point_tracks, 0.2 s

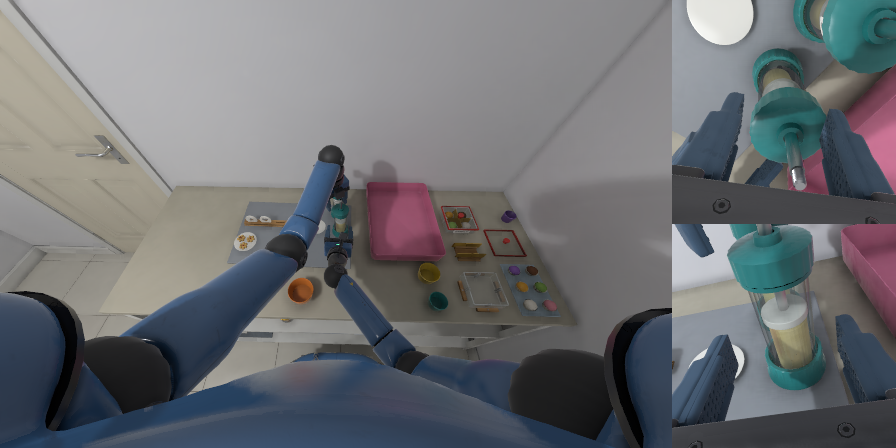R 14 24 870, 7 -61 79, 100 6 -4, 74. L 1 -79 860, 7 53 85, 88 -44 21, 58. Base. Camera 834, 0 -58 -81
0: (336.8, 251.3, 0.775)
1: (326.5, 228.6, 0.872)
2: (350.7, 230.0, 0.868)
10: (332.9, 180.9, 0.758)
11: (344.1, 198.2, 0.868)
12: (326.3, 206.7, 0.852)
base: (0.000, 0.000, 0.000)

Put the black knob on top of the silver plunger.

0: (341.9, 250.2, 0.748)
1: (331.8, 225.2, 0.833)
2: (348.2, 224.8, 0.835)
10: (327.7, 182.3, 0.762)
11: (337.3, 195.5, 0.879)
12: (326.0, 209.4, 0.852)
